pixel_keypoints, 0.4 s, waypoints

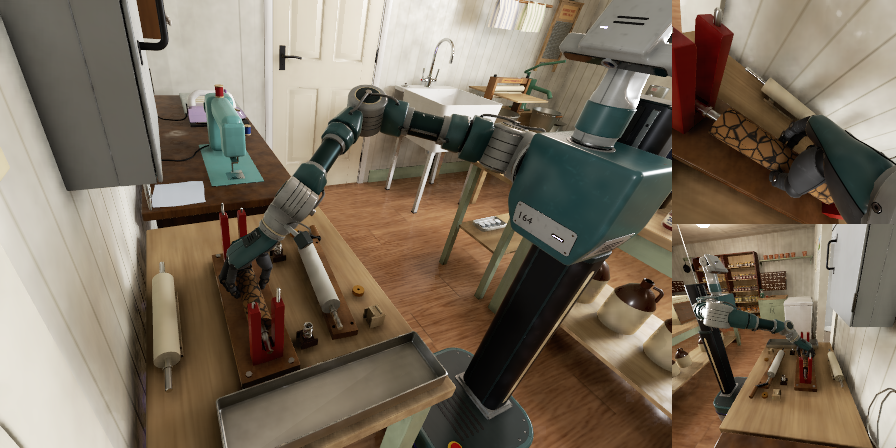R -189 137 728, -10 83 54, -90 15 -40, 37, tips 15 21 124, 24 73 125, 6 73 125, -10 40 60, -21 40 55. Base. Camera 1339, 10 -83 -55

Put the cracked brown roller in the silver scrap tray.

R409495458422563458401570465t503537486i497479494m499481493r500501498l500501498 B500500500
